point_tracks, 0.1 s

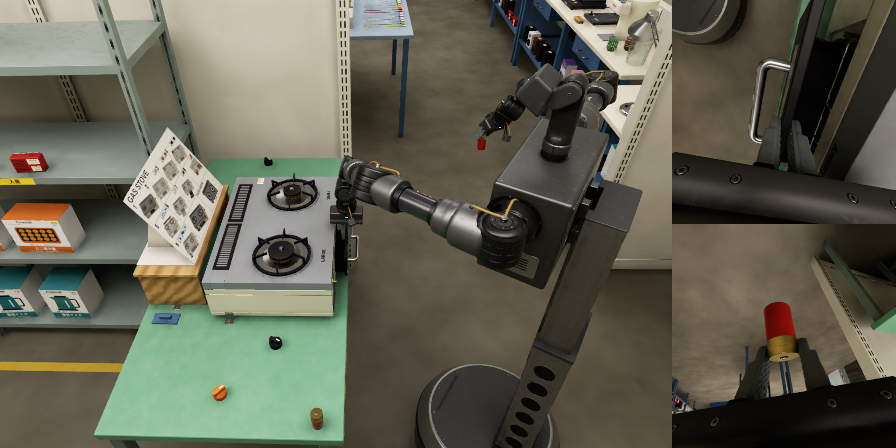R 596 -360 1980, -25 32 91, -88 31 -35, 32. L 37 41 1721, 2 75 66, -100 -2 5, 10. Base. Camera 2120, -4 -76 -65
0: (497.8, 119.4, 1.870)
1: (486.3, 133.0, 1.989)
2: (476.4, 136.1, 1.971)
10: (345.4, 208.4, 1.642)
11: (341.3, 234.5, 1.722)
12: (349.7, 234.6, 1.720)
base: (0.000, 0.000, 0.000)

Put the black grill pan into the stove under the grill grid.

0: (498.1, 119.3, 1.870)
1: (483.6, 133.9, 1.983)
2: (479.6, 135.1, 1.976)
10: (344.9, 208.1, 1.642)
11: (341.5, 234.1, 1.721)
12: (347.2, 234.3, 1.721)
